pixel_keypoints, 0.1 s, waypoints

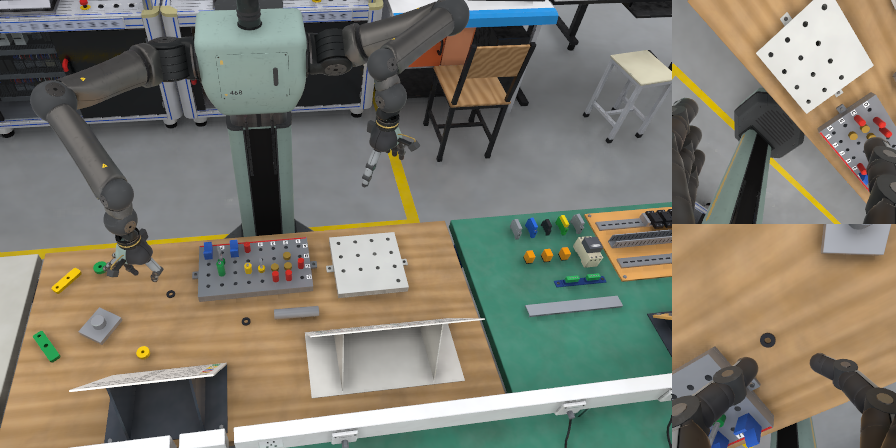R -528 138 1467, -4 64 77, -95 -26 17, 41, tips 0 -30 145, 23 102 130, 0 29 147, -23 103 129. L 124 -160 1476, -4 64 77, -59 61 -54, 126, tips 0 76 145, 23 -74 147, 0 -74 147, -23 -74 147. Base. Camera 1379, 4 -64 -77

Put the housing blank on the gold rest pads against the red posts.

R270555481294600481272587483t500496500i500502499m500505500r500500500 L549363500529435500557391500 B500500500
